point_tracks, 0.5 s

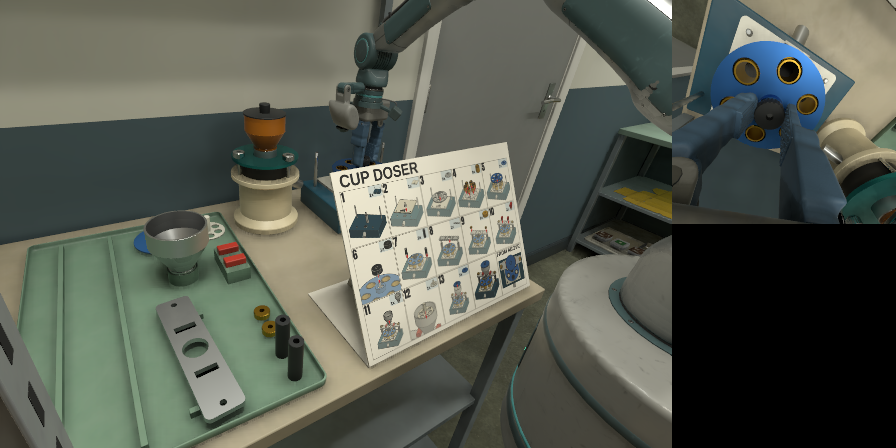R 57 -159 953, -13 88 45, -69 25 -68, 34. Base. Camera 483, 8 -86 -50
0: (365.5, 110.6, 0.899)
1: (364.7, 158.0, 0.971)
2: (350.6, 160.9, 0.934)
base: (0.000, 0.000, 0.000)

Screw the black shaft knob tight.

0: (364.8, 109.9, 0.906)
1: (364.1, 159.3, 0.964)
2: (347.5, 154.6, 0.974)
